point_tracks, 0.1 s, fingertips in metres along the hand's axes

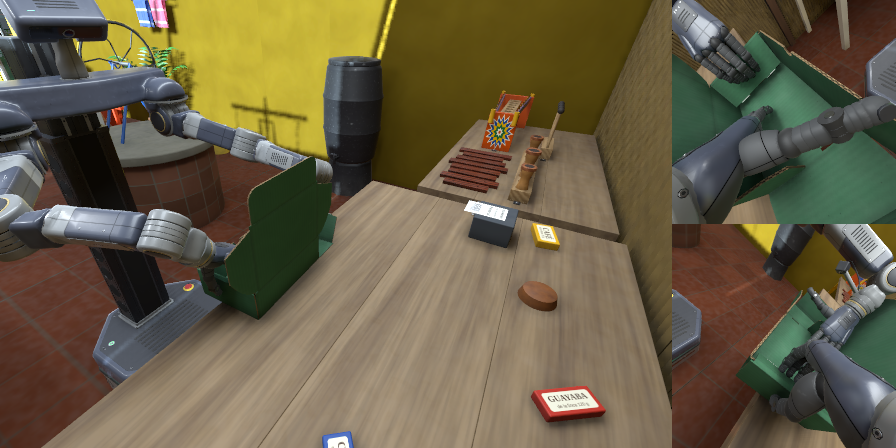R -249 134 726, -1 84 54, 40 -49 78, 36, tips 15 22 124, 21 72 125, 4 74 125, -13 70 121, -28 72 109. L -106 87 886, 10 76 64, 55 -58 60, 96, tips 122 -1 31, 27 -143 97, 5 -156 98, -17 -145 97, -38 -125 84. Base. Camera 1334, 1 -85 -53
0: (214.9, 238.7, 0.662)
1: (216.4, 290.2, 0.705)
2: (232.8, 274.6, 0.748)
3 thumb: (0.015, 0.022, 0.124)
4 index: (0.021, 0.072, 0.125)
5 middle: (0.004, 0.074, 0.125)
6 ring: (-0.013, 0.070, 0.121)
7 little: (-0.028, 0.072, 0.109)
10: (288.0, 221.1, 0.809)
11: (309.1, 241.5, 0.921)
12: (282.8, 268.4, 0.851)
13 thumb: (0.122, -0.001, 0.031)
14 index: (0.027, -0.143, 0.097)
15 middle: (0.005, -0.156, 0.098)
16 ring: (-0.017, -0.145, 0.097)
17 little: (-0.038, -0.125, 0.084)
base: (0.000, 0.000, 0.000)

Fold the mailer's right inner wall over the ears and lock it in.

0: (217.5, 247.7, 0.670)
1: (220.1, 297.1, 0.715)
2: (233.8, 283.0, 0.754)
3 thumb: (0.015, 0.027, 0.124)
4 index: (0.021, 0.068, 0.125)
5 middle: (0.004, 0.071, 0.125)
6 ring: (-0.013, 0.067, 0.121)
7 little: (-0.028, 0.069, 0.109)
10: (287.7, 226.0, 0.811)
11: (309.5, 242.7, 0.926)
12: (284.3, 271.6, 0.861)
13 thumb: (0.122, 0.000, 0.031)
15 middle: (0.001, -0.142, 0.112)
base: (0.000, 0.000, 0.001)
